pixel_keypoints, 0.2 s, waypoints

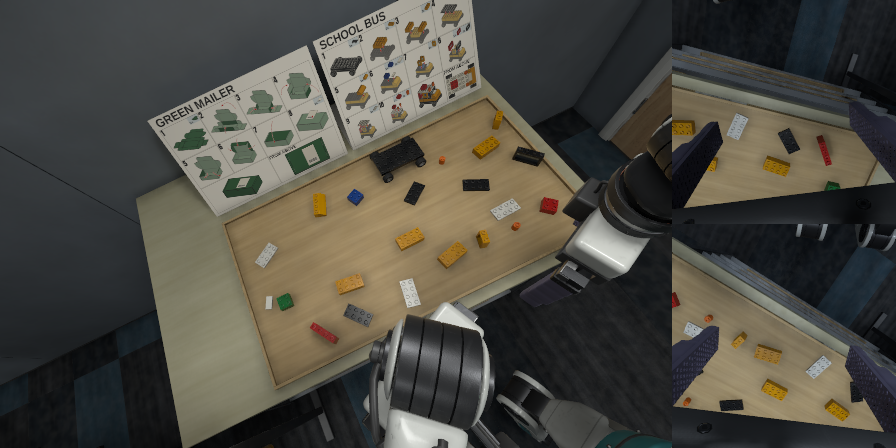R 311 49 467, 17 39 90, -67 72 -19, 128. L 111 199 464, 17 39 91, -67 72 -19, 128. Base. Camera 811, -17 -39 -90

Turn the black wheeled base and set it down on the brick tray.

R765500508746493505689610506 L581710508542776506609649506 B534500510
